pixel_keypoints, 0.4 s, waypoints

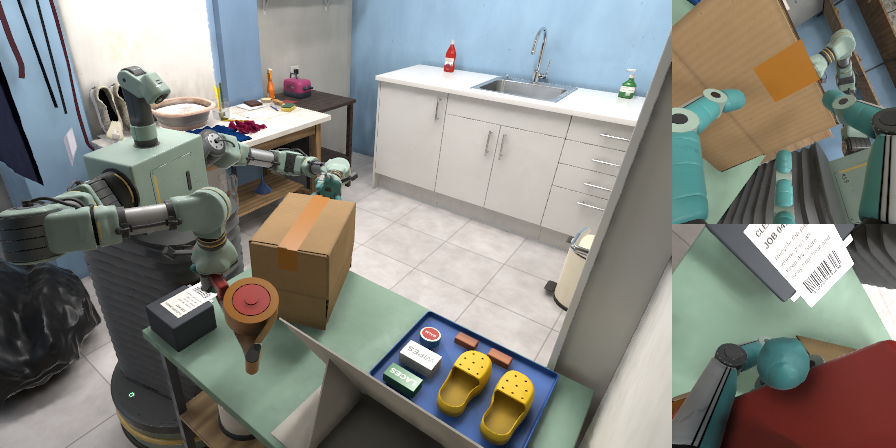R -265 141 987, -9 71 70, 41 -61 68, 32, tips 0 2 136, -22 -13 87, 38 -22 74. L -50 -65 1288, -26 48 -84, 2 -86 -50, 80, tips 0 48 147, 42 -24 147, -41 -24 147. Base. Camera 1544, 1 -87 -50

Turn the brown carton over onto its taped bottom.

R391586512389646510399630500t500503499i531532436m441526447 L493441500482441498482490502t500500500i500500500m500500500 B500500500
